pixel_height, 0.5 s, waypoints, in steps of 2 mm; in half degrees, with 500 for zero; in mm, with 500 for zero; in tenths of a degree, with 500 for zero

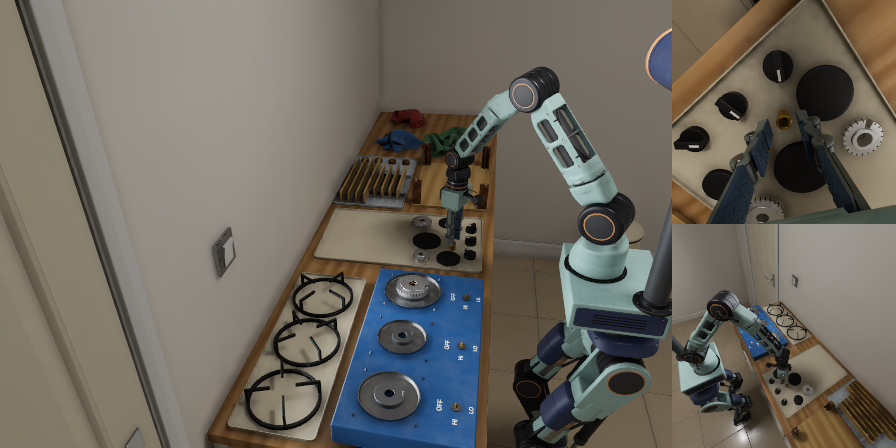R 333 980 1523, -1 100 0, -61 -1 -79, 34. Base. Camera 1886, -3 51 86, 100 5 0

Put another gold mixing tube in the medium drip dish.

R452239445500500500500 B500500500
